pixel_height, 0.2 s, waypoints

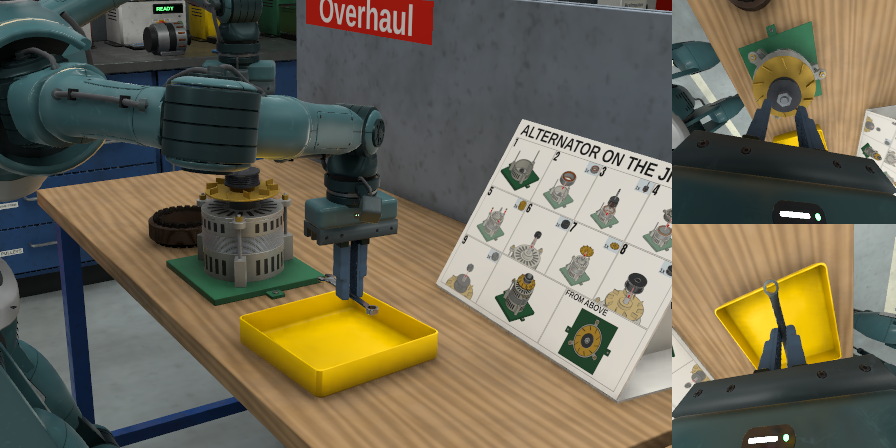R 21 436 1067, -1 100 0, -89 -1 -46, 9. L -150 312 1395, 0 100 0, 100 0 3, 34. Base. Camera 547, 0 31 95, 100 -1 0

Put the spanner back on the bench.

R377302106500492499491 L240136235500500500500
